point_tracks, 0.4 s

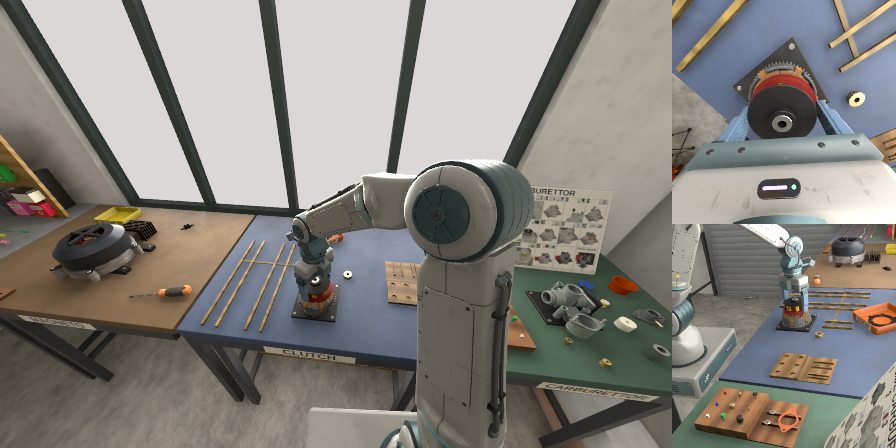R -58 182 663, 1 80 60, 60 -48 64, 90. Base. Camera 618, 0 -80 -60
0: (312.9, 255.4, 0.592)
1: (302.5, 297.3, 0.628)
2: (327.1, 272.9, 0.699)
base: (0.000, 0.000, 0.000)

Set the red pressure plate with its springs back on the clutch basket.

0: (312.8, 257.8, 0.597)
1: (303.1, 298.6, 0.634)
2: (326.5, 275.2, 0.702)
